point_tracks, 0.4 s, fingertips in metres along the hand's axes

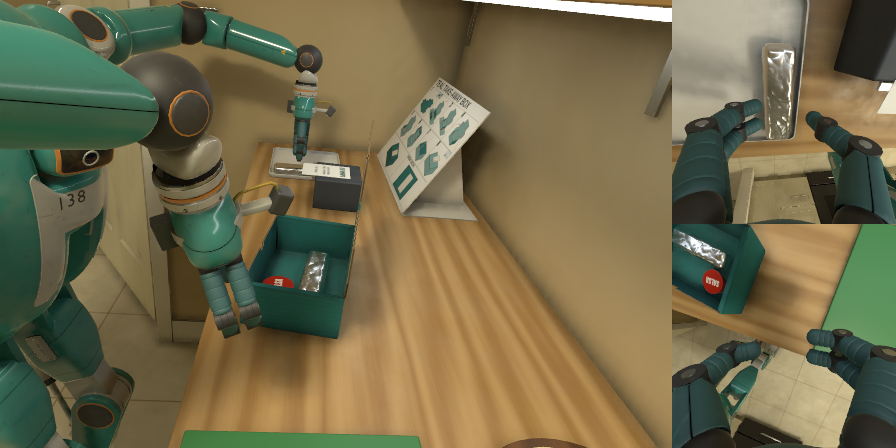R -111 82 496, 8 74 67, 37 60 -71, 45, tips 0 -32 130, 12 30 131, -12 30 130. L -97 -191 1209, -12 93 35, 6 36 -93, 48, tips 0 33 145, 12 -32 147, -12 -32 146. Base. Camera 466, 11 -88 -46
0: (204.1, 215.8, 0.416)
1: (227.9, 277.8, 0.519)
2: (240.7, 320.3, 0.473)
3 thumb: (0.000, -0.032, 0.130)
4 index: (0.012, 0.030, 0.131)
5 middle: (-0.012, 0.030, 0.130)
10: (302.9, 105.7, 1.167)
11: (298.5, 154.3, 1.177)
12: (298.8, 148.9, 1.241)
13 thumb: (0.000, 0.033, 0.145)
14 index: (0.012, -0.032, 0.147)
15 middle: (-0.012, -0.032, 0.146)
base: (0.000, 0.000, 0.000)

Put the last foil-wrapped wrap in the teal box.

0: (204.5, 216.2, 0.417)
1: (228.2, 278.0, 0.520)
2: (241.0, 320.6, 0.474)
4 index: (0.012, 0.031, 0.131)
5 middle: (-0.012, 0.030, 0.131)
10: (302.6, 119.4, 1.183)
11: (298.2, 167.3, 1.193)
12: (298.5, 161.2, 1.257)
